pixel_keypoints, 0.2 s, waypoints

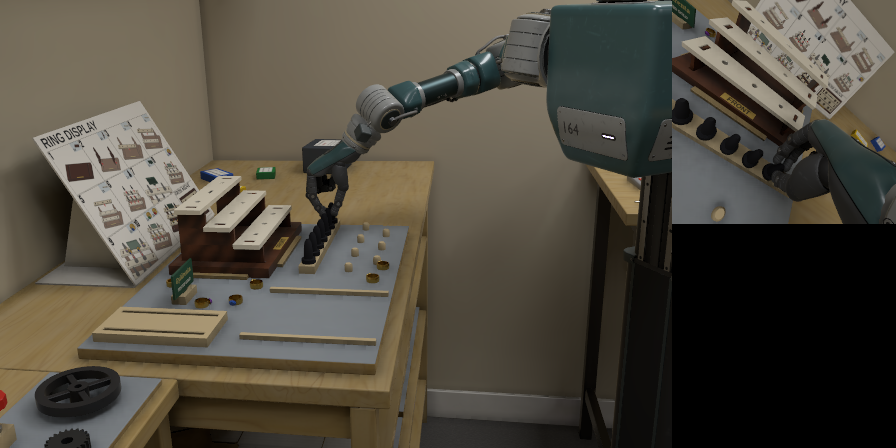R -15 -29 1430, 4 95 31, -98 -2 18, 5, tips 15 36 124, 24 57 125, 6 55 125, -10 40 64, -21 39 58. Base. Camera 478, -4 -95 -30

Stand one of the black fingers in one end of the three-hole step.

R485374495492464495482464494t500507498i499497499m500497499r500500497l501501498 B500500500
